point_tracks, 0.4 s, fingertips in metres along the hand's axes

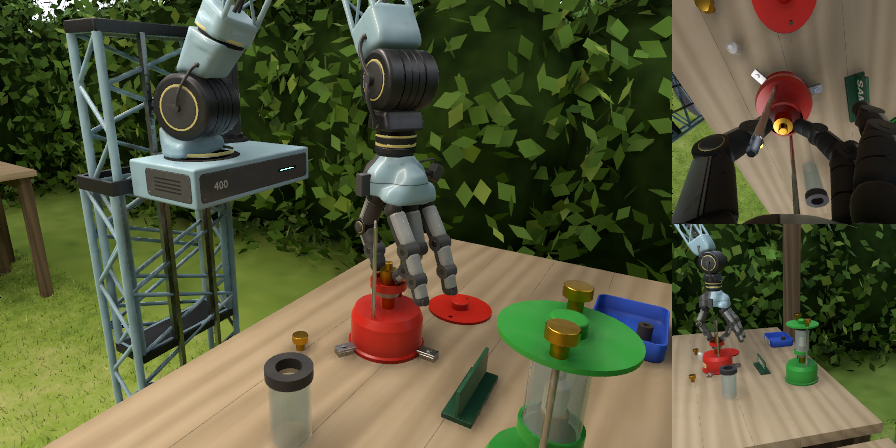R 84 64 737, -1 95 31, 56 26 -79, 27, tips 0 -28 175, 30 97 176, 0 23 177, -30 101 174. Camera 426, 0 -95 -31
0: (392.3, 189.4, 0.699)
1: (379.1, 259.1, 0.755)
2: (398.7, 269.0, 0.718)
3 thumb: (0.000, -0.028, 0.175)
4 index: (0.030, 0.097, 0.176)
5 middle: (0.000, 0.023, 0.177)
6 ring: (-0.030, 0.101, 0.174)

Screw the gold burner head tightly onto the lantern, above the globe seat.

0: (392.0, 188.6, 0.700)
1: (372.9, 262.1, 0.741)
2: (404.9, 264.1, 0.734)
3 thumb: (0.000, -0.028, 0.176)
4 index: (0.030, 0.113, 0.166)
5 middle: (0.000, 0.026, 0.178)
6 ring: (-0.030, 0.118, 0.163)
